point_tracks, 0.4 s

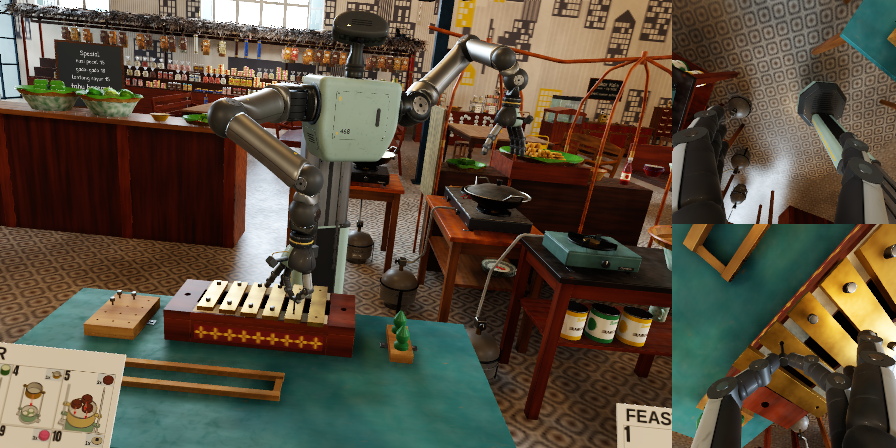R -106 186 1226, -13 93 35, -70 -34 63, 6, tips 0 -13 143, 23 87 141, 0 10 144, -23 78 145. L 571 -253 1631, -9 95 31, -90 5 -43, 126, tips 0 76 145, 23 -74 147, 0 -74 147, -23 -74 147. Base. Camera 1517, 9 -95 -31
0: (298.8, 253.0, 1.184)
1: (297.1, 297.1, 1.218)
2: (290.7, 292.8, 1.234)
3: (0.000, -0.013, 0.143)
4: (0.023, 0.087, 0.141)
5: (0.000, 0.010, 0.144)
6: (-0.023, 0.078, 0.145)
10: (507.9, 114.1, 1.594)
11: (484.5, 149.3, 1.600)
12: (516.5, 149.9, 1.662)
13: (0.000, 0.076, 0.145)
14: (0.023, -0.074, 0.147)
15: (0.000, -0.074, 0.147)
16: (-0.023, -0.074, 0.147)
base: (0.000, 0.000, 0.000)

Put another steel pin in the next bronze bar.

0: (298.7, 256.2, 1.186)
1: (296.2, 299.6, 1.222)
2: (291.3, 296.2, 1.234)
3: (0.000, 0.013, 0.128)
4: (0.023, 0.087, 0.142)
5: (0.000, -0.027, 0.119)
10: (507.9, 114.1, 1.594)
11: (484.5, 149.3, 1.600)
12: (516.6, 149.9, 1.662)
